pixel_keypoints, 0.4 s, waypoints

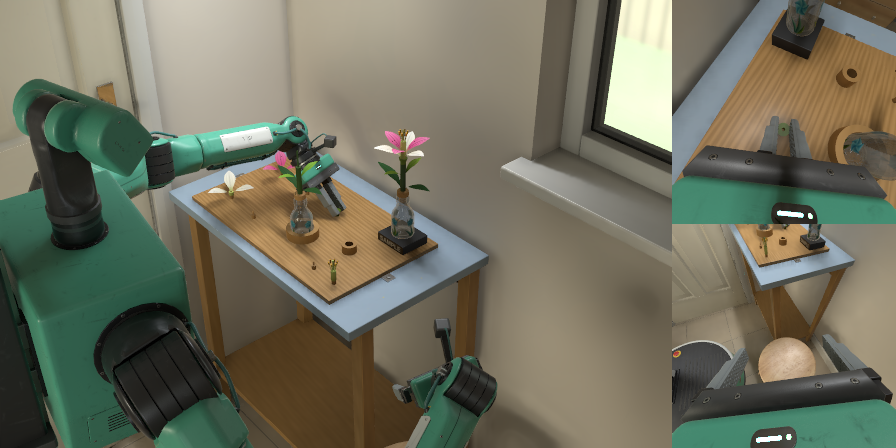R 162 265 1597, -16 9 98, 92 -36 19, 110. L 3 -37 2186, 54 83 10, -60 47 -65, 16. Base. Camera 1209, -3 -83 -56

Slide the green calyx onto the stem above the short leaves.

R612735500558749500625705500 L473406497498473500503467495 B500500500
